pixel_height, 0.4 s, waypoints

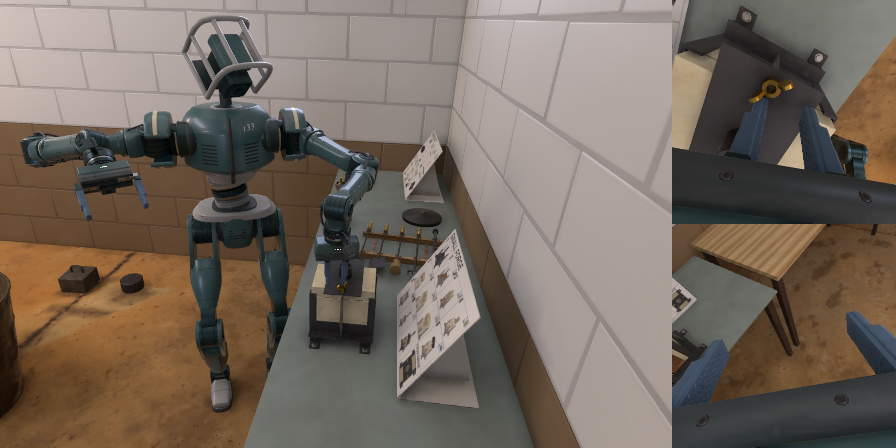R -497 412 902, 50 54 -68, -81 0 -59, 110. L 15 627 947, 0 100 -1, -99 0 -14, 31. Base. Camera 826, 1 44 90, 100 -2 0

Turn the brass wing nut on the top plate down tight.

R117207415 L338286198500500500501 B500500500
